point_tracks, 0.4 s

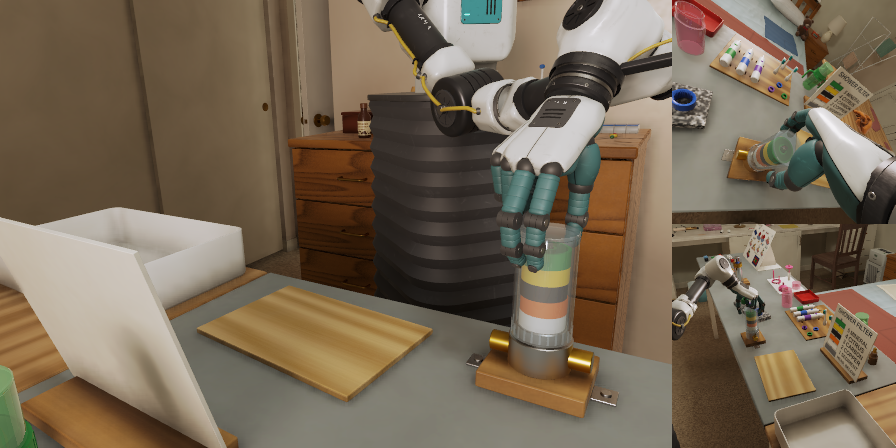R 205 19 466, 5 96 28, -78 21 -58, 66, tips 15 7 124, 23 88 125, 6 88 125, -10 41 60, -22 40 54. Camera 296, -5 -96 -27
0: (559.7, 114.3, 0.433)
1: (573.0, 233.1, 0.492)
2: (524.9, 254.4, 0.441)
3: (0.015, 0.007, 0.124)
4: (0.023, 0.088, 0.125)
5: (0.006, 0.088, 0.125)
6: (-0.010, 0.041, 0.060)
7: (-0.022, 0.040, 0.054)

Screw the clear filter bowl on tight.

0: (557.5, 113.3, 0.434)
1: (533.4, 229.5, 0.507)
2: (566.2, 257.4, 0.426)
4: (0.023, 0.086, 0.125)
5: (0.006, 0.087, 0.125)
6: (-0.010, 0.040, 0.065)
7: (-0.021, 0.039, 0.059)
